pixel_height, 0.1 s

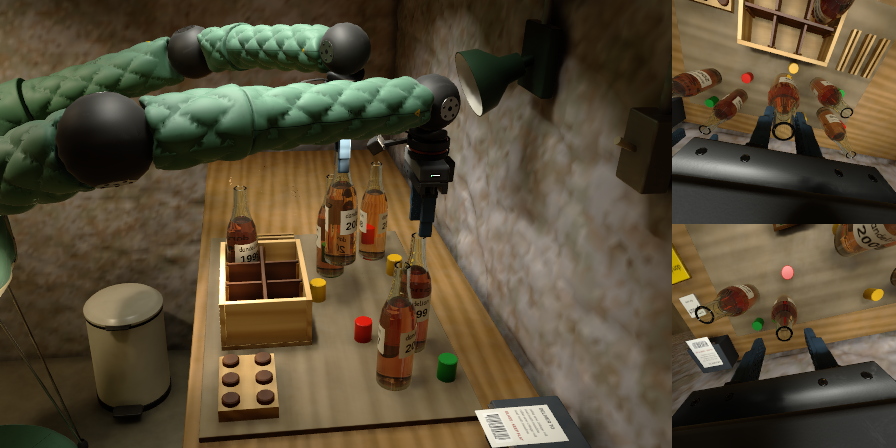R 157 488 1034, -1 100 0, -14 0 99, 55. L 22 435 1171, 0 100 0, -14 0 99, 28. Camera 756, 1 43 90, 100 -3 0

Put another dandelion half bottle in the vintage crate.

R420221267500500500500 L317155343500500500472
